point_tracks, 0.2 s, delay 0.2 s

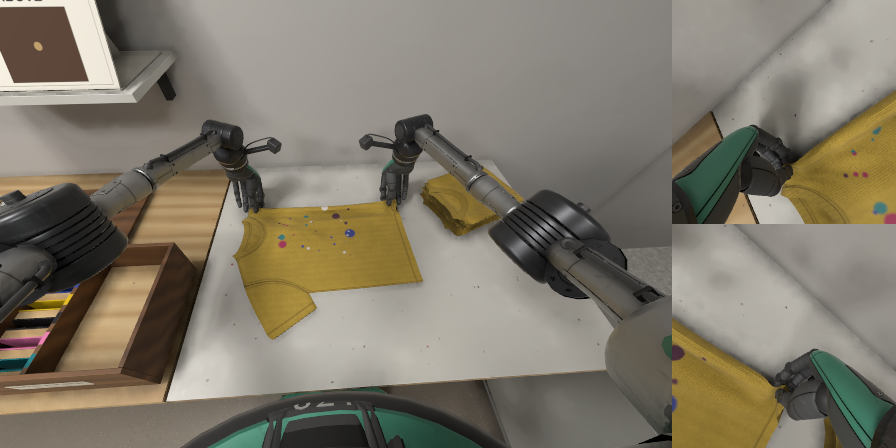R 152 -62 719, 3 93 36, -6 -36 93, 0, tips 17 47 122, 27 56 126, 4 55 125, -12 51 122, -27 52 109. L -222 -42 699, 3 94 35, 6 35 -94, 0, tips 17 -46 122, 26 -57 126, 5 -55 125, -12 -51 122, -27 -53 109. Base. Head -5 48. Camera 1372, 0 -63 -78
0: (390.9, 157.6, 0.676)
1: (389.6, 202.0, 0.710)
2: (387.7, 200.1, 0.728)
3: (0.017, 0.047, 0.122)
4: (0.027, 0.056, 0.126)
5: (0.004, 0.055, 0.125)
6: (-0.012, 0.051, 0.122)
7: (-0.027, 0.052, 0.109)
10: (247.9, 163.4, 0.657)
11: (253.5, 208.8, 0.690)
12: (255.3, 206.7, 0.709)
13: (0.017, -0.046, 0.122)
14: (0.026, -0.057, 0.126)
15: (0.005, -0.055, 0.125)
16: (-0.012, -0.051, 0.122)
17: (-0.027, -0.053, 0.109)
base: (0.000, 0.000, 0.000)
head: (-0.086, 0.836)

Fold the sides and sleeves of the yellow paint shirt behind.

0: (390.6, 157.4, 0.677)
1: (389.3, 201.7, 0.711)
2: (387.4, 199.8, 0.730)
3: (0.019, 0.072, 0.107)
4: (0.020, 0.038, 0.117)
5: (0.004, 0.048, 0.121)
10: (248.1, 163.0, 0.659)
11: (253.7, 208.3, 0.692)
12: (255.4, 206.2, 0.710)
13: (0.019, -0.072, 0.107)
14: (0.020, -0.039, 0.117)
15: (0.005, -0.048, 0.121)
